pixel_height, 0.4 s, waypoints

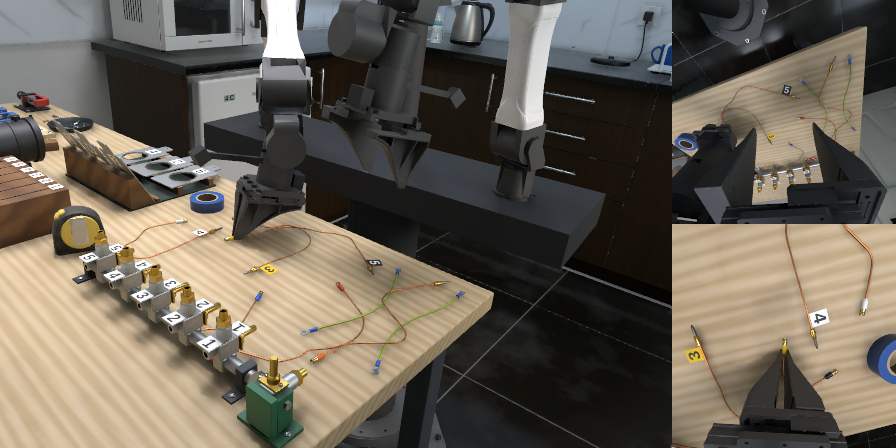R -139 406 805, -18 98 -10, -46 0 89, 5. L 89 269 758, -18 97 -13, 57 0 -82, 75. Camera 419, 3 43 90, 100 -6 0

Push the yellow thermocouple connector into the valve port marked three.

R228226032485524495495 L384171150
